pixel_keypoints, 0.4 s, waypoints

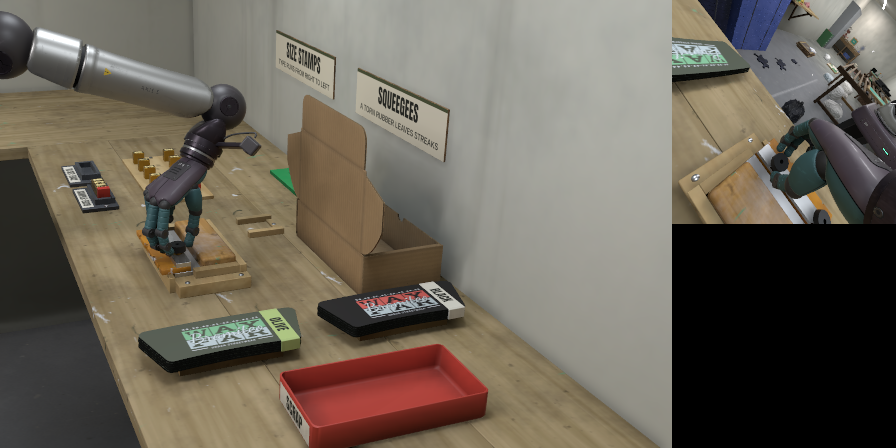R -260 31 1412, -3 93 37, -69 25 -68, 29, tips 15 25 125, 24 69 125, 6 69 125, -10 40 66, -22 39 60. Base. Camera 631, 4 -93 -37

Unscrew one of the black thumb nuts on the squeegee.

R339424500352521499331532502t500505500i500496500m500495500r500500499l500500500 B500500500
